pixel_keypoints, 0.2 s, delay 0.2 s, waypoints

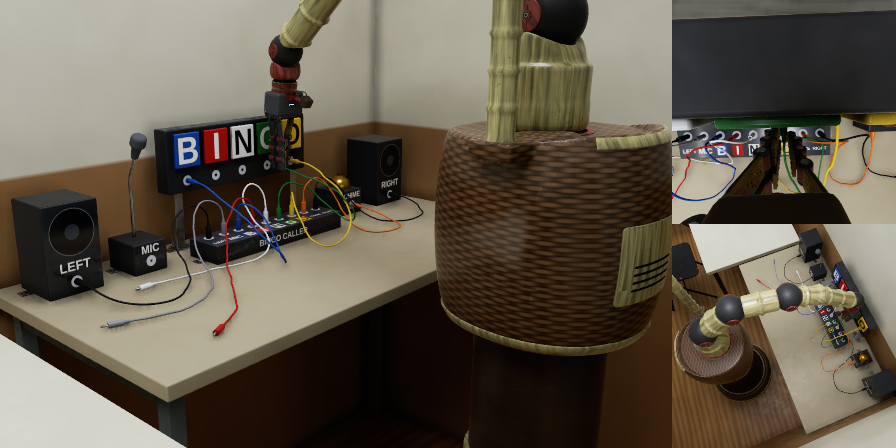R -139 -159 1855, -6 95 31, 66 -20 73, 10. Base. Camera 1308, 0 -96 -27

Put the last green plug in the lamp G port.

R446336500442406502447405498 B500500500
